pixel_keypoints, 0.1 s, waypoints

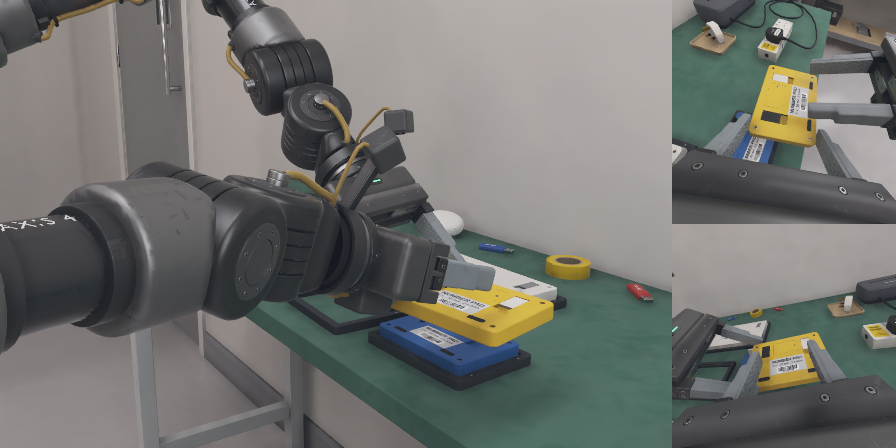R 99 38 626, 73 14 67, 65 19 -74, 63. L 86 52 697, 52 76 -38, -76 21 -62, 90. Camera 323, 0 -97 -24

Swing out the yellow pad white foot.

R532559533 L521443500549597505617559496
